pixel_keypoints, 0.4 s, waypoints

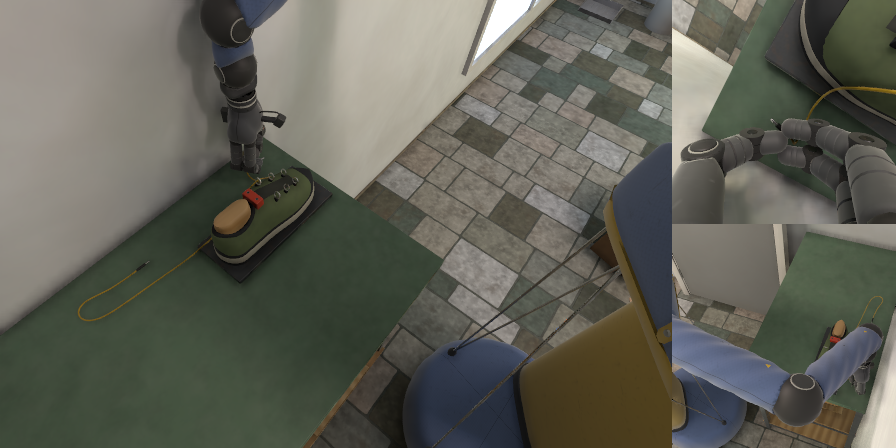R -196 -148 985, -4 54 84, -18 82 -54, 0, tips 0 -8 159, 15 7 160, -15 4 158. Base. Camera 792, 5 -54 -84

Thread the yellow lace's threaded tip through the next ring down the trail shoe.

R420355534426405530424413530t500501500i500497498m500500500 B500500501
